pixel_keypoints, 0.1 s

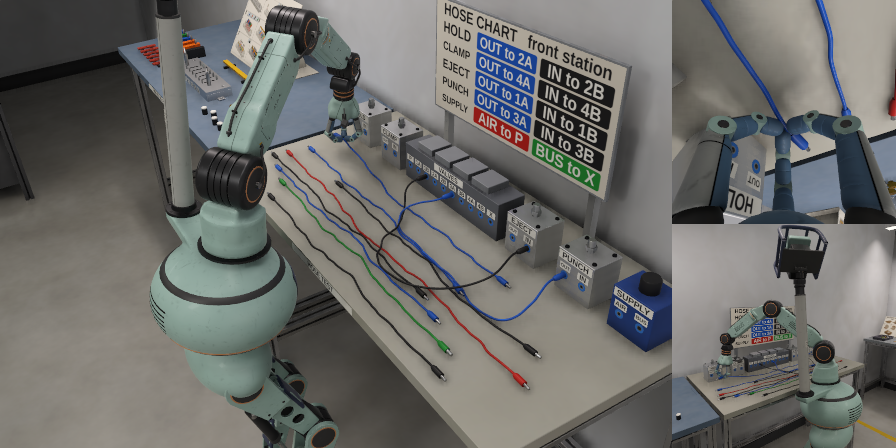R 23 -251 2090, 1 75 66, -87 -31 37, 4, tips 0 -10 133, 11 6 134, -7 3 134. Base. Camera 1004, -7 -83 -56

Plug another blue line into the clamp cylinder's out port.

R506321501508374502503372501t500502499i495497497m504499497 B500500500
